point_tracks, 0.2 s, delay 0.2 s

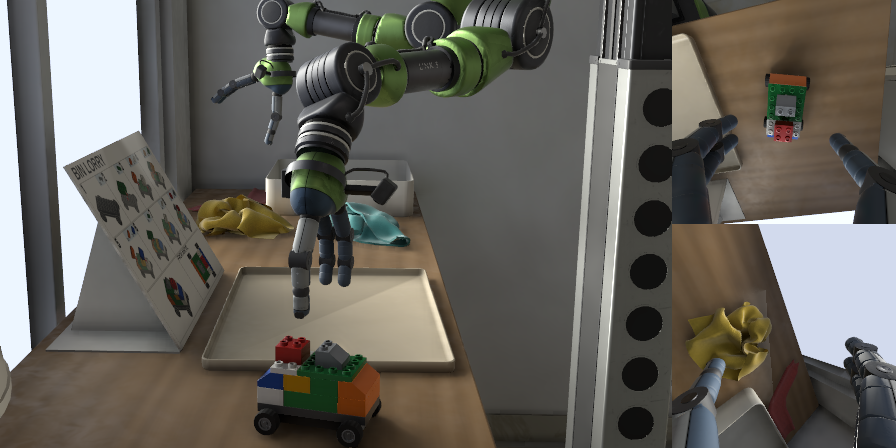R -201 -234 1967, -59 78 23, -77 -62 13, 126, tips 0 -75 146, 12 74 147, -12 74 147. L -19 71 1005, 0 97 23, -30 22 -93, 100, tips 0 59 145, 12 -58 147, -12 -58 147. Base. Camera 453, 1 -98 -22
0: (274.6, 72.1, 1.940)
1: (268.7, 136.9, 1.957)
2: (218.3, 96.5, 1.977)
3: (0.000, -0.075, 0.146)
4: (0.012, 0.074, 0.147)
5: (-0.012, 0.074, 0.147)
10: (318.1, 181.2, 0.977)
11: (300.2, 302.7, 0.949)
12: (334.5, 271.8, 1.061)
13: (0.000, 0.059, 0.145)
14: (0.012, -0.058, 0.147)
15: (-0.012, -0.058, 0.147)
base: (0.000, 0.000, 0.000)

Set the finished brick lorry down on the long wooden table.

done
